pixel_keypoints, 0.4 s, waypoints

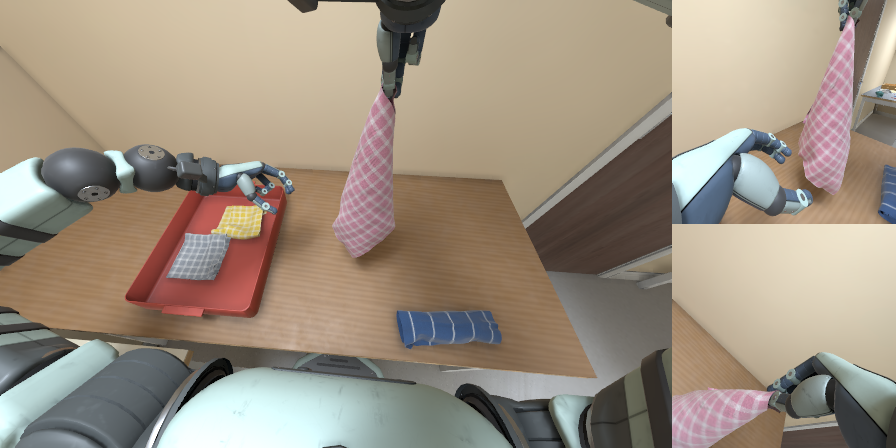R 76 -187 307, 11 51 85, 25 -84 47, 0, tips 15 34 105, 21 42 105, 5 33 103, -8 36 46. L -111 -51 444, 70 62 35, -42 75 -51, 45, tips 13 -10 105, 20 -68 105, 5 -69 105, -8 -34 55. Base. Head 5 55. Camera 638, 0 -57 -82

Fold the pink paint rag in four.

R568116500t500522490i495487495m499495497r500499501 L391395500t500500500i500500500m500500500r500500499 B500500500
